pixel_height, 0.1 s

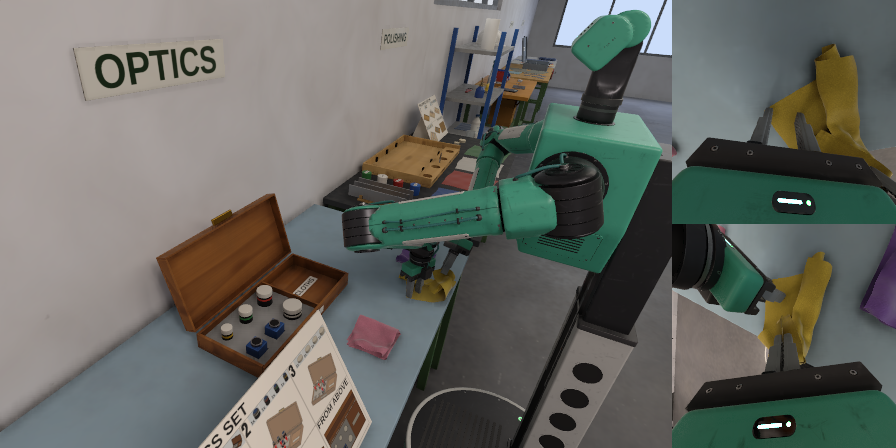R 405 758 1098, -40 83 -39, -5 41 91, 2. L 305 816 1053, 0 100 0, 79 0 61, 33. Base. Camera 829, 3 48 88, 100 -6 0

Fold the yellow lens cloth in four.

R443269072500500500499 L413291011500500500493 B500500500
